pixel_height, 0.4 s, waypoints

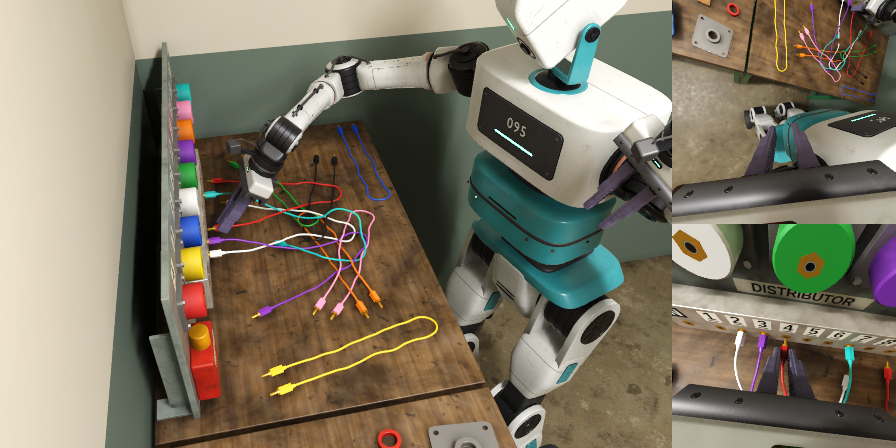R -251 884 1027, -56 82 -12, -21 0 98, 14. L 421 614 742, -23 91 34, -48 -41 77, 28. Base. Camera 953, 0 65 76, 100 0 0

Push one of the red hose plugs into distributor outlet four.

R217223071500500500486 L600211339499500500501 B500500500
